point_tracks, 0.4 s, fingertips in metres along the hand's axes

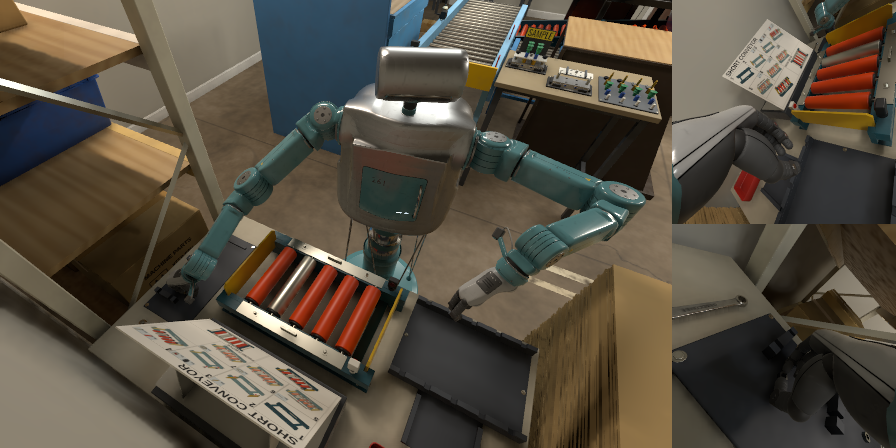R -486 226 1046, -3 65 76, -96 -24 17, 2, tips 18 34 106, 18 58 107, 6 44 68. L 296 197 751, -2 65 76, 89 -33 31, 20, tips 15 -29 125, 21 -64 125, 4 -64 125. Base. Camera 941, 1 -65 -76
0: (173.2, 272.7, 0.955)
1: (189.2, 293.3, 1.044)
2: (183.2, 291.4, 1.048)
3 thumb: (0.018, 0.034, 0.106)
4 index: (0.018, 0.058, 0.107)
5 middle: (0.006, 0.044, 0.068)
10: (480.2, 280.6, 0.660)
11: (468.0, 303.5, 0.757)
12: (454.9, 310.5, 0.744)
13 thumb: (0.015, -0.029, 0.125)
14 index: (0.021, -0.064, 0.125)
15 middle: (0.004, -0.064, 0.125)
base: (0.000, 0.000, 0.000)

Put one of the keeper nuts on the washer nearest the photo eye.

0: (172.1, 271.3, 0.947)
1: (188.2, 292.0, 1.037)
2: (182.7, 290.2, 1.040)
3 thumb: (0.018, 0.036, 0.105)
4 index: (0.019, 0.055, 0.106)
5 middle: (0.006, 0.044, 0.066)
10: (480.0, 280.6, 0.660)
11: (467.9, 303.5, 0.757)
12: (454.8, 310.6, 0.744)
13 thumb: (0.015, -0.029, 0.124)
